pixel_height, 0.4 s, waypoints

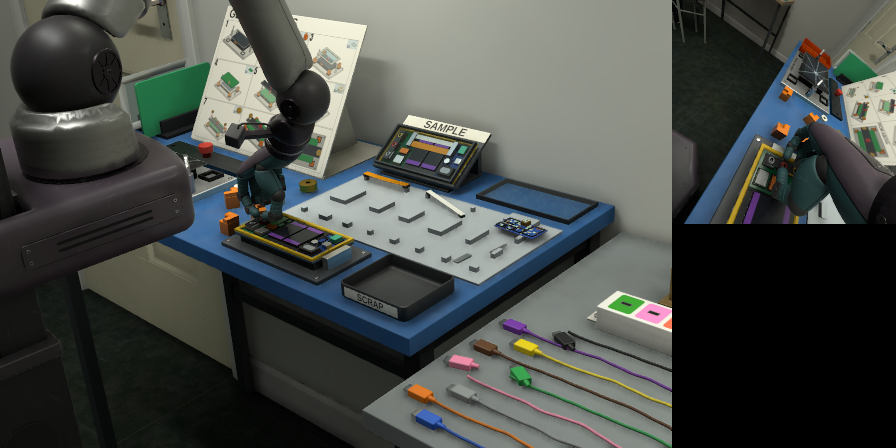R -162 590 1302, -1 100 -9, -63 7 77, 5, tips 18 32 106, 18 61 108, 7 43 70, -10 42 62, -22 40 56. Base. Camera 617, -3 42 91, 100 8 0

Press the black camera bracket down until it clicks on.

R262218030502499501501t500501501i500501500m499500503r500500503l501499503 B500500500
